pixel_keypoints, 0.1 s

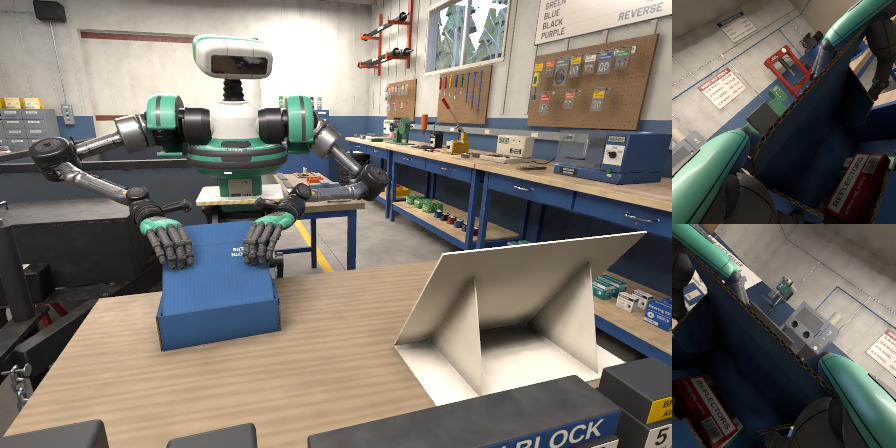R -338 91 801, 35 92 -17, 60 -36 -71, 48, tips 14 21 124, 21 87 125, 4 81 125, -12 77 122, -28 79 109. L -176 86 836, -14 96 -25, 32 28 90, 47, tips 14 -19 124, 20 -84 125, 4 -77 125, -12 -77 121, -27 -79 110. Base. Camera 1252, 0 -96 -29

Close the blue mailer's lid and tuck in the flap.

R332488498342570500351558500t502497501i500496500m500496500r500500500l500500500 L432482500431561504414553497t502502500i500502500m500499500r500500500l500500500 B500500500
